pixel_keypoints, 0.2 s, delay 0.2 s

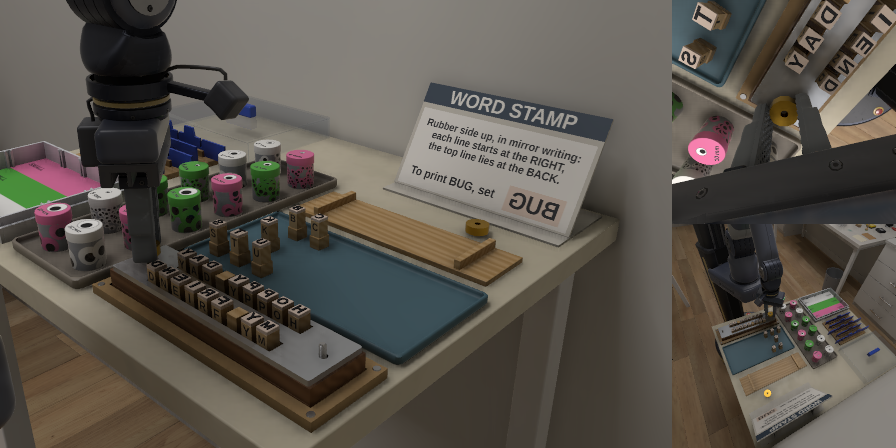R -173 15 650, -2 91 41, 13 41 -90, 24. Base. Camera 333, 1 -91 -41

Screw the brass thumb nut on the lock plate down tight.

R297333500326516485294531516 B500500500
